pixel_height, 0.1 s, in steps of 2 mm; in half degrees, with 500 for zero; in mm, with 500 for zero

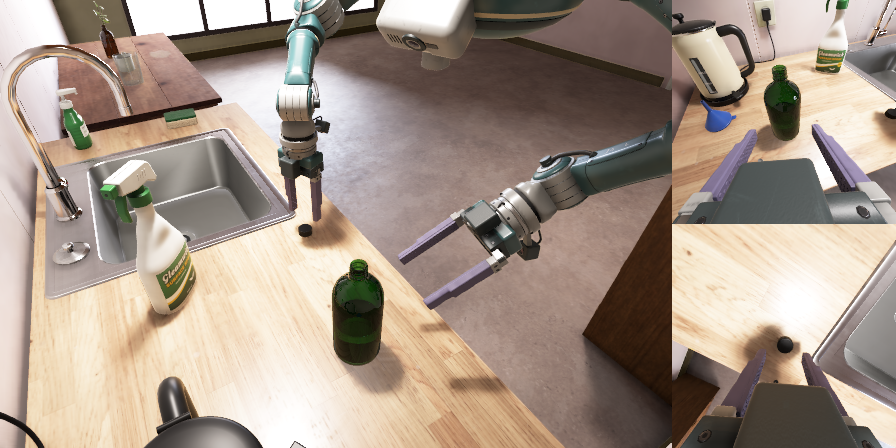R -73 499 671, 0 100 1, -81 0 58, 52. L 114 428 408, -81 55 -22, -27 0 96, 80. Camera 1471, -1 63 78, 100 2 0

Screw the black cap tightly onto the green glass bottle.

R304211483500500500500 L418276522
